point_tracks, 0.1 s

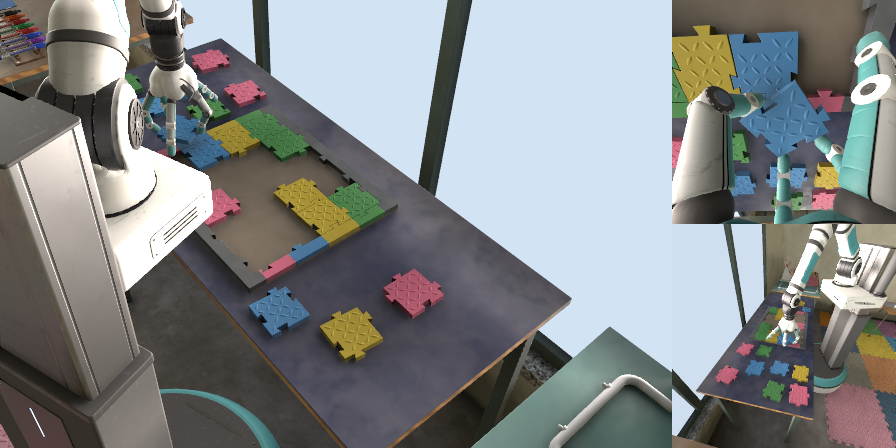R -346 -223 1458, -4 71 70, -96 -23 18, 84, tips 0 -49 146, 106 -34 135, 29 41 147, -30 41 147, -106 -34 135. Base. Camera 938, 3 -71 -70
0: (171.6, 75.3, 1.374)
1: (200.4, 127.2, 1.449)
2: (157.4, 117.7, 1.467)
3: (0.000, -0.049, 0.146)
4: (0.106, -0.034, 0.135)
5: (0.029, 0.041, 0.147)
6: (-0.030, 0.041, 0.147)
7: (-0.106, -0.034, 0.135)
base: (0.000, 0.000, 0.000)

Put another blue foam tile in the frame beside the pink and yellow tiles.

0: (180.1, 81.8, 1.358)
1: (202.9, 138.3, 1.420)
2: (172.1, 120.3, 1.463)
3: (0.000, -0.047, 0.146)
5: (0.028, 0.039, 0.147)
6: (-0.028, 0.039, 0.147)
